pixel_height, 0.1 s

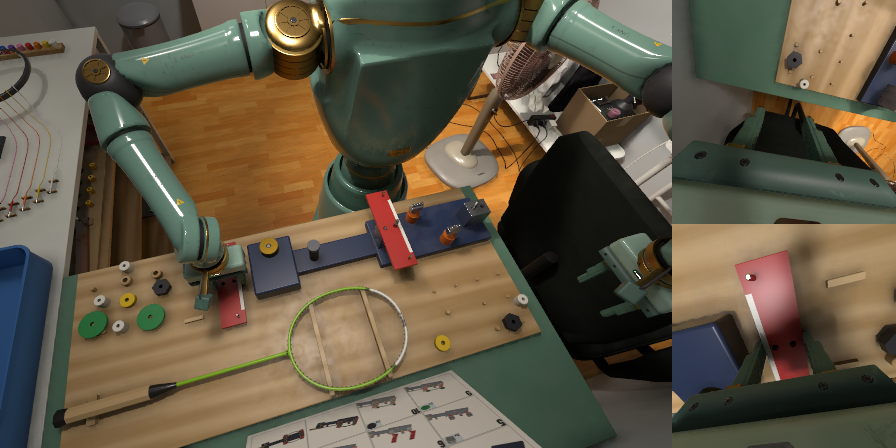R -218 701 243, 0 100 0, -96 0 -27, 52. L 477 541 173, 0 100 0, -27 0 96, 53. Base. Camera 733, 3 87 49, 100 -3 0

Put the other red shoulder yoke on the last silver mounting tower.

R226279044500499500490 L598293192 B500500500
